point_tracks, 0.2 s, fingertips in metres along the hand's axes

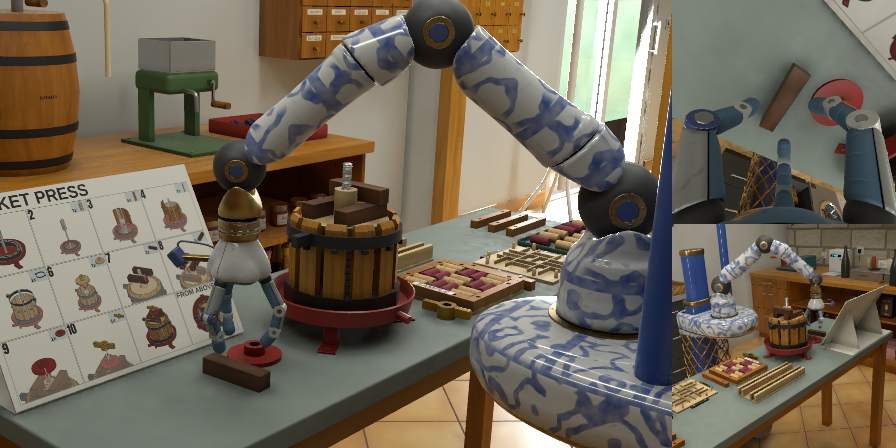R -143 163 1341, -4 97 25, 57 -19 80, 63, tips 0 -39 147, 34 20 147, -34 20 147. Base. Camera 572, 4 -97 -25
0: (237.9, 255.9, 1.310)
1: (218.1, 343.0, 1.308)
2: (255.4, 326.7, 1.374)
3 thumb: (0.000, -0.039, 0.147)
4 index: (0.034, 0.020, 0.147)
5 middle: (-0.034, 0.020, 0.147)
base: (0.000, 0.000, 0.000)

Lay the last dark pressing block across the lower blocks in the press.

0: (237.6, 270.1, 1.316)
1: (217.3, 356.7, 1.314)
2: (254.4, 339.9, 1.380)
3 thumb: (0.000, -0.040, 0.147)
5 middle: (-0.035, 0.020, 0.147)
